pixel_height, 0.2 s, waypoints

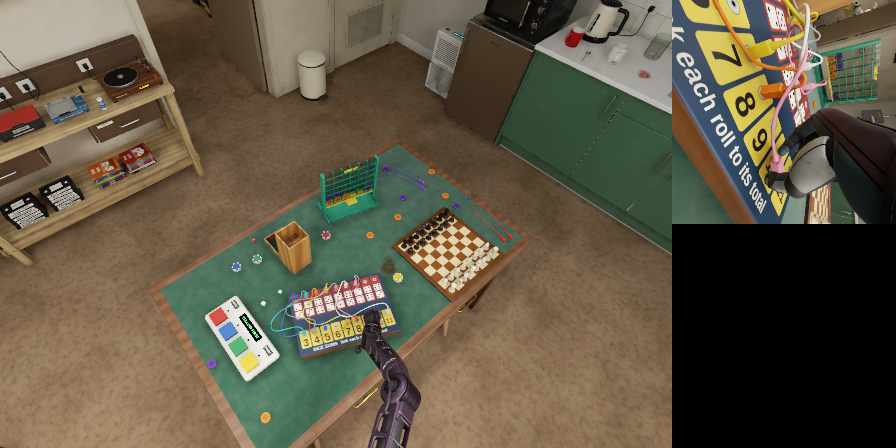R 160 1417 555, 49 85 20, -37 0 93, 12, tips 13 22 104, 13 57 106, 5 37 62, -8 34 55, -18 32 50. Base. Camera 1472, 0 81 59, 100 0 0

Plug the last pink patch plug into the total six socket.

R376322055500500500495t500505500i500494500m500500500r500500500l500500500
